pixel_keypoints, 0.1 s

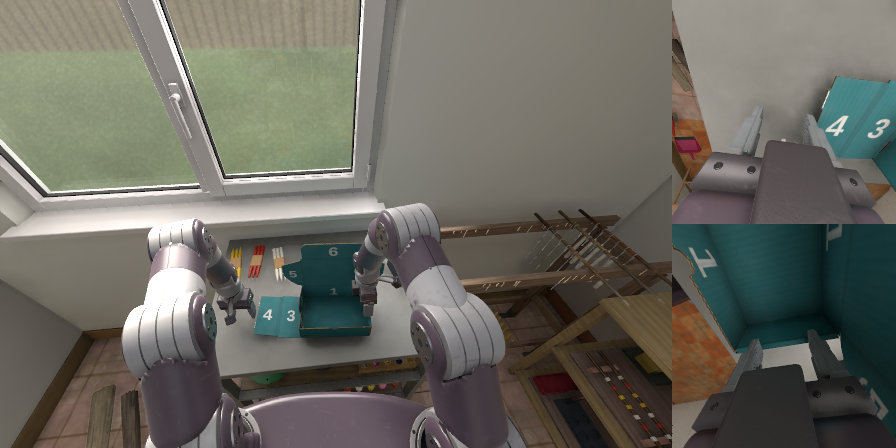R 103 261 836, 8 72 69, -3 -69 72, 66. L -317 307 863, 0 72 69, 100 -3 3, 58. Base. Camera 853, 0 -72 -69

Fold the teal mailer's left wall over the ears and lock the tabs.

R530588511531637504528599513 L400607518421634516399635516 B500500500
